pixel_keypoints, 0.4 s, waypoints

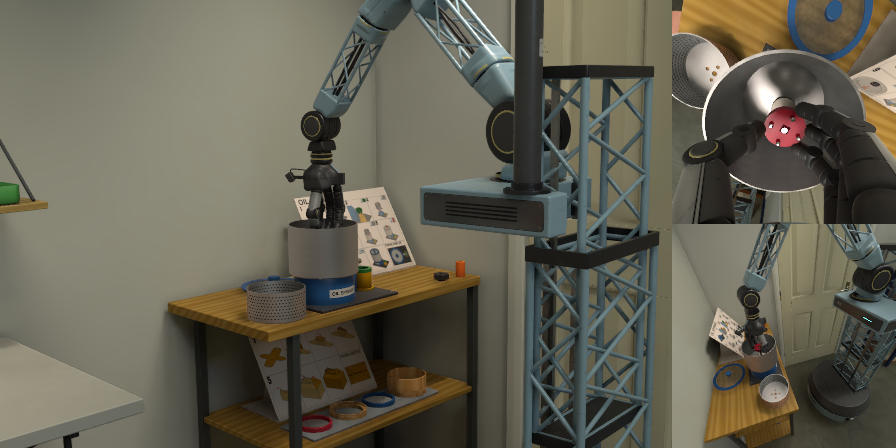R -36 10 2347, 1 98 17, 36 -17 92, 52, tips 0 -37 175, 30 23 178, 0 38 178, -30 22 177. Camera 569, -2 -99 -15

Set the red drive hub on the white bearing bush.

R485445501482513503490507498t500518495i500489496m500486497r500494498
